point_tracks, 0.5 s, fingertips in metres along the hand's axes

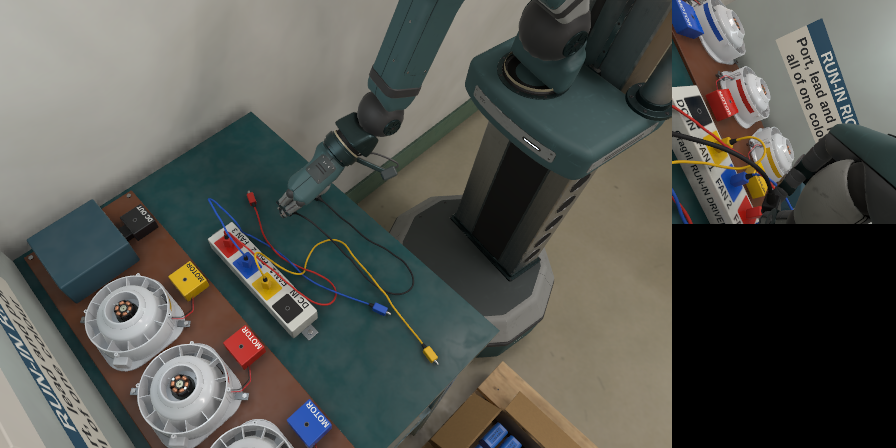R -85 -28 932, -48 41 78, -59 50 -63, 1, tips 15 35 124, 17 58 126, 6 45 63. Camera 914, -1 -53 -85
0: (318.5, 175.6, 0.838)
1: (291.7, 204.6, 0.938)
2: (284.0, 210.2, 0.925)
3 thumb: (0.015, 0.035, 0.124)
4 index: (0.017, 0.058, 0.126)
5 middle: (0.006, 0.045, 0.063)

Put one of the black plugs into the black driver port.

0: (295.0, 174.4, 0.790)
1: (288.7, 228.4, 0.876)
2: (277.8, 230.6, 0.866)
3 thumb: (0.021, 0.069, 0.108)
4 index: (0.023, 0.026, 0.109)
